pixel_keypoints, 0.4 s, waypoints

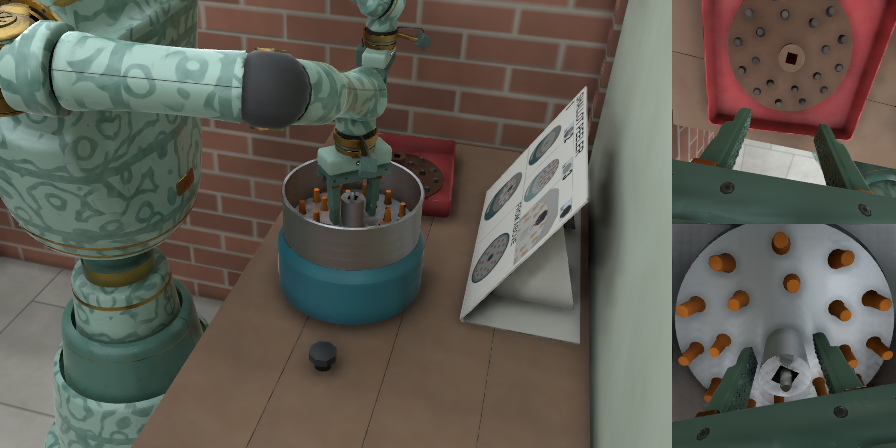R 28 -20 1206, -2 83 56, -91 22 -36, 56. L 84 -252 1495, -2 83 56, -26 53 -81, 63. Base. Camera 803, 2 -83 -56

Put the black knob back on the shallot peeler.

R518380498537468499493485497 L543233500535329500544305500 B500500500
